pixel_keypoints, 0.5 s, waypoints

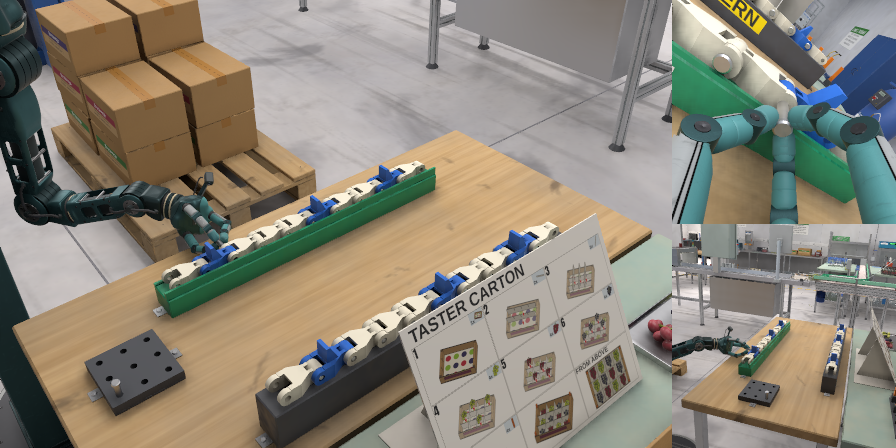R -248 33 1422, 60 45 -66, -80 23 -56, 10, tips 0 -14 152, 11 6 152, -11 7 152. Base. Camera 921, -4 -80 -59

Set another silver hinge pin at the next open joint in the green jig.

R356487495388525493379528497t500512493i486490492m514488490 B500500500
